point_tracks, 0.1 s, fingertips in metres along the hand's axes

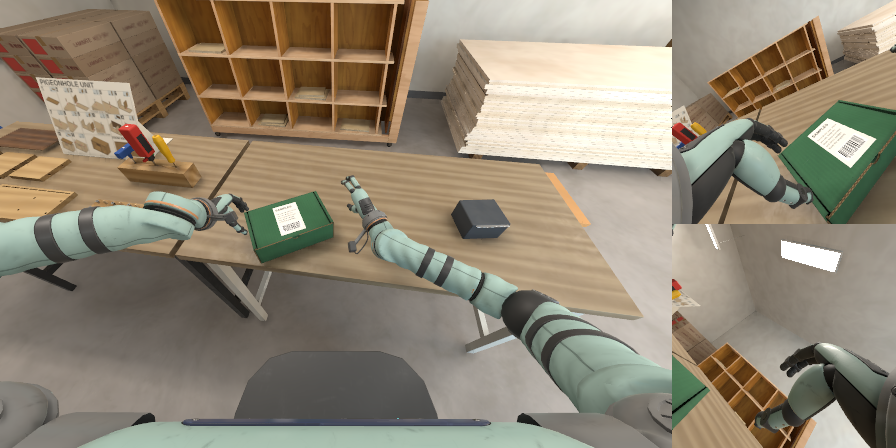R 33 -86 651, -36 -31 88, -21 -89 -40, 60, tips 13 3 105, 18 75 105, 3 75 105. L -235 -12 571, 28 47 84, 21 82 -53, 60, tips 13 -3 105, 18 -75 105, 3 -76 106. Base. Head 0 49. Camera 610, 0 -62 -78
0: (366.4, 202.7, 0.545)
1: (349.0, 206.0, 0.667)
2: (343.9, 180.0, 0.635)
3 thumb: (0.013, 0.003, 0.105)
4 index: (0.018, 0.075, 0.105)
5 middle: (0.003, 0.075, 0.105)
10: (206.9, 190.3, 0.470)
11: (242.6, 231.4, 0.549)
12: (242.9, 206.1, 0.592)
13 thumb: (0.013, -0.003, 0.105)
14 index: (0.018, -0.075, 0.105)
15 middle: (0.003, -0.076, 0.106)
base: (0.000, 0.000, 0.000)
head: (0.001, 0.854)

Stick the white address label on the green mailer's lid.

0: (373.9, 196.1, 0.550)
1: (355.3, 200.7, 0.671)
2: (350.6, 174.5, 0.640)
5 middle: (0.003, 0.076, 0.105)
10: (195.6, 188.7, 0.451)
11: (231.3, 233.0, 0.530)
12: (233.5, 206.7, 0.573)
14 index: (0.017, -0.075, 0.105)
15 middle: (0.003, -0.076, 0.105)
